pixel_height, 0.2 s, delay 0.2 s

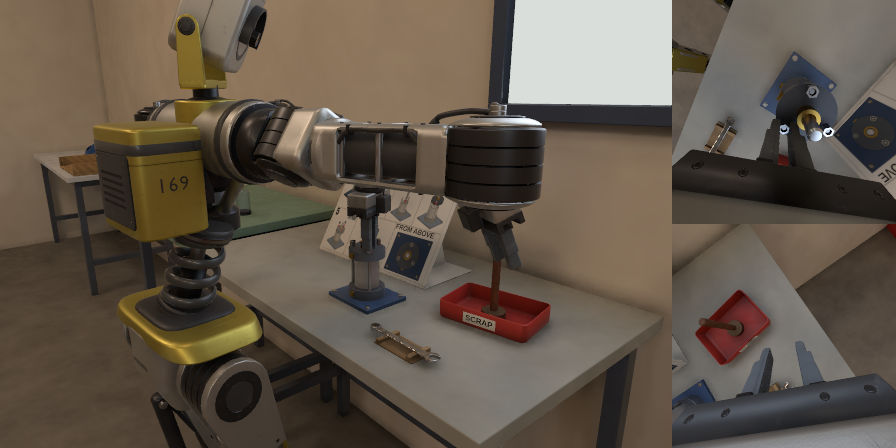R 277 275 774, 39 91 11, 27 0 -96, 32. L 67 331 1032, 0 100 0, 53 0 85, 12. Base. Camera 473, 0 26 96, 100 2 0

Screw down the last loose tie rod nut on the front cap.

R505256199 L368243143500504500510 B500500500
